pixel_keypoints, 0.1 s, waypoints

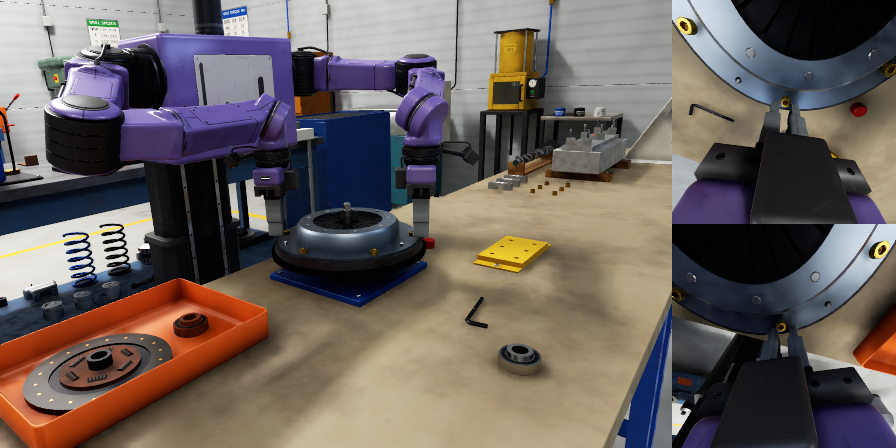R -113 7 962, 5 96 27, -18 28 -94, 15. L 158 8 913, 4 96 28, 18 -28 94, 15. Base. Camera 361, -5 -96 -28

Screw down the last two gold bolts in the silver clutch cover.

R444409496452495499447504492 L575404501575496504574505497 B500500500
